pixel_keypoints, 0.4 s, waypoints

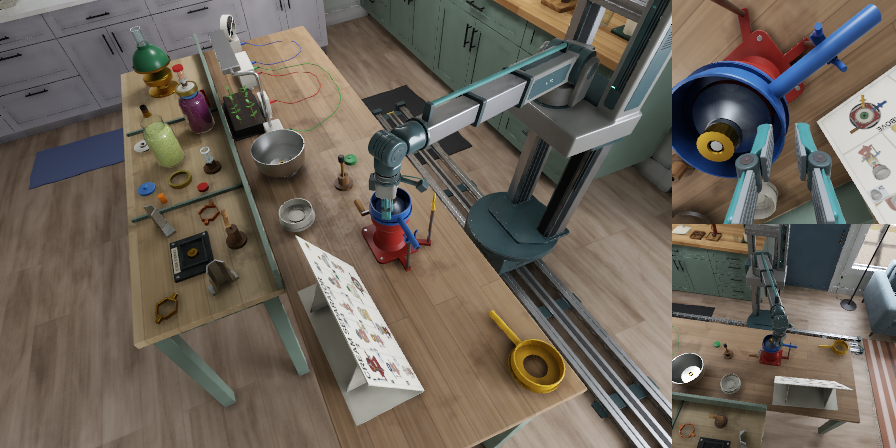R 145 -38 1121, 10 63 77, -25 77 -59, 20. Camera 1071, -9 -63 -77

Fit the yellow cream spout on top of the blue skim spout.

R575453443573490449573508447
